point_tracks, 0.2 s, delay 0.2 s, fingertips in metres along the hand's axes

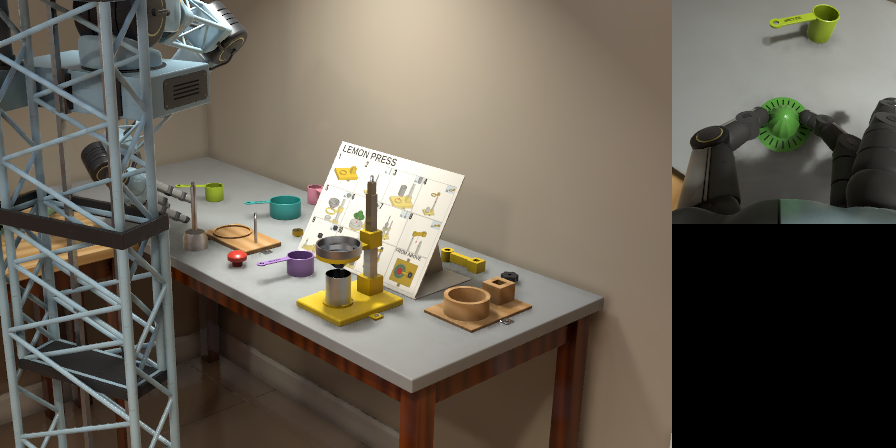R -518 -49 2682, 31 39 87, 92 10 -37, 41, tips 0 -33 176, 30 121 160, 0 31 178, -30 124 158. Base. Camera 851, 1 -95 -32
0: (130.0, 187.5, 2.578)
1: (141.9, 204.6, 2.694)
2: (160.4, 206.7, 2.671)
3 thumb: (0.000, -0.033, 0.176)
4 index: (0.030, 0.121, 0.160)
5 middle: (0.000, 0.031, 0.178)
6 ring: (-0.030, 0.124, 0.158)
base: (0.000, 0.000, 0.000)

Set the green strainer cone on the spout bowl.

0: (130.0, 187.5, 2.578)
1: (144.6, 204.9, 2.690)
2: (157.6, 206.4, 2.674)
3 thumb: (0.000, -0.025, 0.174)
4 index: (0.030, 0.118, 0.162)
5 middle: (0.000, 0.017, 0.174)
6 ring: (-0.030, 0.118, 0.162)
